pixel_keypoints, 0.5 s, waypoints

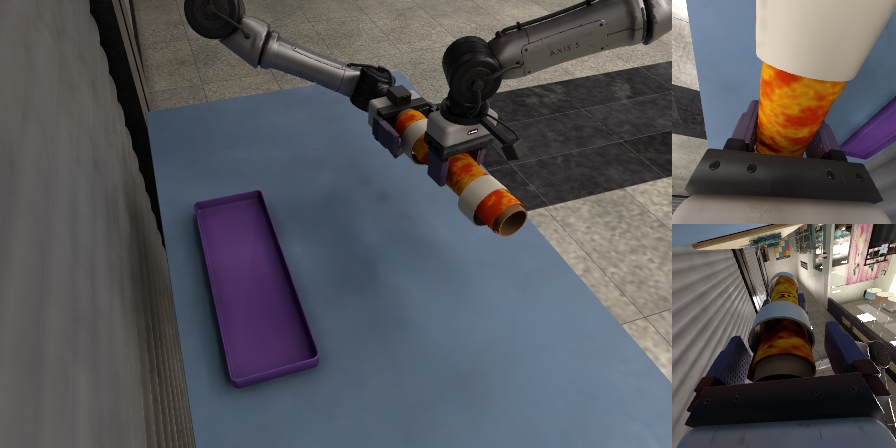R 144 -156 966, 42 61 -67, 91 -29 31, 92. L 190 -90 895, 0 73 68, -90 31 -32, 54. Camera 706, 0 -73 -68

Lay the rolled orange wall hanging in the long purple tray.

R526281549528333553583312553 L616324497588429499623413497
